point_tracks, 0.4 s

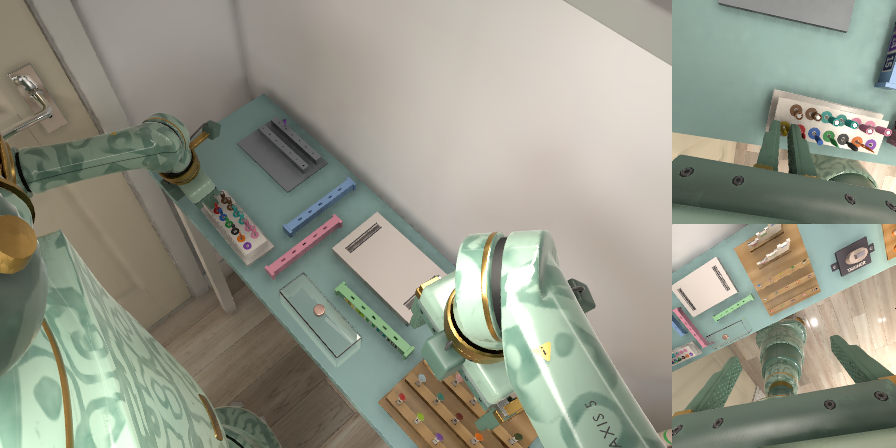R 122 149 568, -1 50 86, 48 76 -43, 110. L -244 -49 1044, 15 38 91, 64 67 -38, 11. Base. Camera 932, 1 -50 -87
0: (479.7, 327.0, 0.464)
1: (417.5, 314.0, 0.596)
2: (489.8, 423.3, 0.540)
10: (181.9, 168.1, 0.935)
11: (212.0, 203.0, 1.038)
12: (203.1, 192.3, 1.050)
base: (0.000, 0.000, 0.000)

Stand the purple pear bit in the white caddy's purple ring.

0: (479.8, 326.9, 0.464)
1: (417.7, 313.9, 0.596)
2: (489.9, 423.2, 0.540)
10: (180.5, 164.0, 0.925)
11: (211.1, 199.7, 1.028)
12: (202.0, 188.9, 1.041)
